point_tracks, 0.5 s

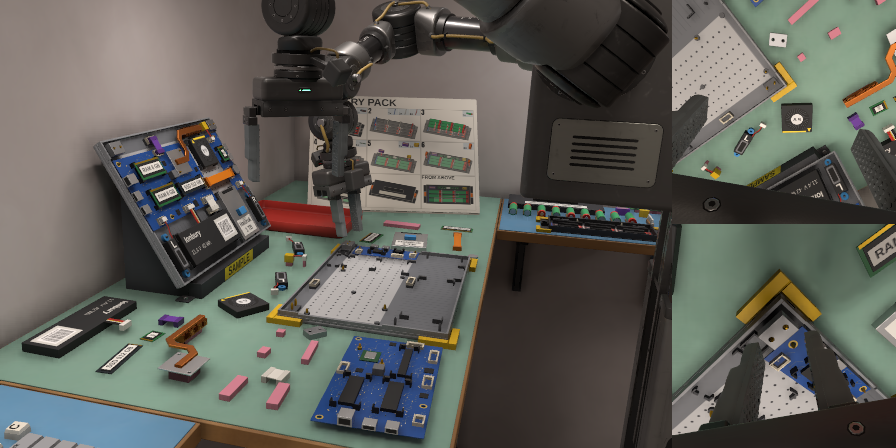R 26 7 1273, 15 96 22, 72 -26 64, 32. L -52 -73 889, -3 96 27, -91 9 -40, 110. Base. Camera 1222, 3 -96 -27
0: (339.2, 165.3, 1.246)
1: (338.5, 230.1, 1.256)
2: (357.7, 223.1, 1.290)
10: (297.1, 77.3, 0.857)
11: (249.5, 171.0, 0.863)
12: (339.9, 166.0, 0.916)
base: (0.000, 0.000, 0.000)

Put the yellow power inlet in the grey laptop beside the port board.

0: (326.9, 160.0, 1.218)
1: (313.4, 225.0, 1.244)
2: (351.9, 221.1, 1.248)
10: (297.3, 77.2, 0.857)
11: (249.7, 171.0, 0.863)
12: (340.0, 165.9, 0.916)
